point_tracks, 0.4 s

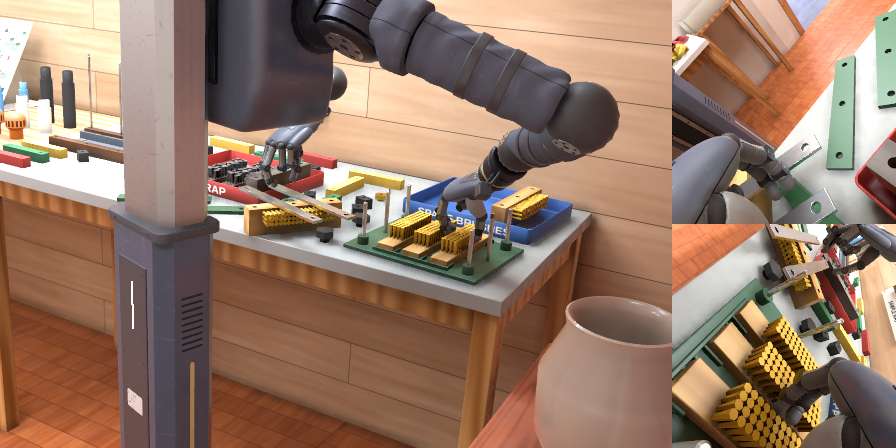R 239 14 1558, 11 80 58, -82 -25 51, 37, tips 15 22 124, 24 73 125, 6 73 125, -10 43 56, -22 42 51. L -112 -97 1738, -5 94 33, 76 -17 62, 40, tips 15 -19 124, 24 -74 125, 6 -74 125, -10 -40 66, -21 -39 60. Base. Camera 561, 6 -94 -32
0: (460.2, 177.0, 1.488)
1: (475.5, 234.3, 1.544)
2: (448.4, 226.5, 1.573)
3: (0.015, 0.022, 0.124)
4: (0.024, 0.073, 0.125)
5: (0.006, 0.073, 0.125)
6: (-0.010, 0.043, 0.056)
7: (-0.022, 0.042, 0.051)
10: (283.3, 120.6, 1.699)
11: (292.8, 174.9, 1.757)
12: (269.9, 178.8, 1.719)
13: (0.015, -0.019, 0.124)
14: (0.024, -0.074, 0.125)
15: (0.006, -0.074, 0.125)
16: (-0.010, -0.040, 0.066)
17: (-0.021, -0.039, 0.060)
base: (0.000, 0.000, 0.000)

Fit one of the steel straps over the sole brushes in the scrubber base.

0: (462.9, 148.6, 1.471)
1: (478.8, 207.8, 1.526)
2: (450.2, 200.0, 1.556)
3: (0.015, 0.020, 0.124)
4: (0.024, 0.074, 0.125)
5: (0.006, 0.074, 0.125)
6: (-0.010, 0.041, 0.063)
7: (-0.021, 0.040, 0.056)
10: (283.3, 120.6, 1.699)
11: (292.8, 174.9, 1.757)
12: (269.8, 178.8, 1.719)
13: (0.015, -0.020, 0.124)
17: (-0.021, -0.039, 0.059)
